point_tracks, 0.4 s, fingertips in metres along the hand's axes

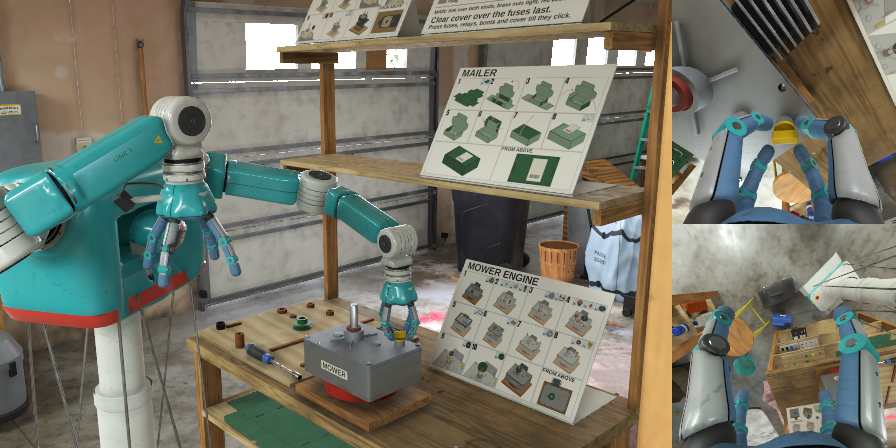R -215 62 1016, 2 98 22, 32 -21 92, 126, tips 0 -73 123, 72 0 123, 0 72 123, -72 0 123. L 144 247 1563, 4 98 21, 71 -18 69, 36, tips 0 25 123, 25 0 123, 0 -25 123, -25 0 123. Base. Camera 751, -2 -98 -21
0: (184.0, 184.5, 0.990)
1: (162.8, 278.7, 0.949)
2: (213.5, 252.1, 1.084)
3 thumb: (0.000, -0.073, 0.123)
4 index: (0.072, 0.000, 0.123)
5 middle: (0.000, 0.072, 0.123)
6 ring: (-0.072, 0.000, 0.123)
10: (397.3, 280.9, 1.537)
11: (406.1, 328.0, 1.582)
12: (390.2, 335.0, 1.543)
13 thumb: (0.000, 0.025, 0.123)
14 index: (0.025, 0.000, 0.123)
15 middle: (0.000, -0.025, 0.123)
16 ring: (-0.025, 0.000, 0.123)
base: (0.000, 0.000, 0.000)

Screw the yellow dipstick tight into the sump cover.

0: (184.2, 184.5, 0.990)
1: (163.0, 278.7, 0.949)
2: (213.6, 252.1, 1.084)
10: (397.3, 280.8, 1.537)
11: (405.1, 327.9, 1.581)
12: (391.2, 334.6, 1.544)
13 thumb: (0.000, 0.021, 0.123)
14 index: (0.021, 0.000, 0.123)
15 middle: (0.000, -0.021, 0.123)
16 ring: (-0.020, 0.000, 0.123)
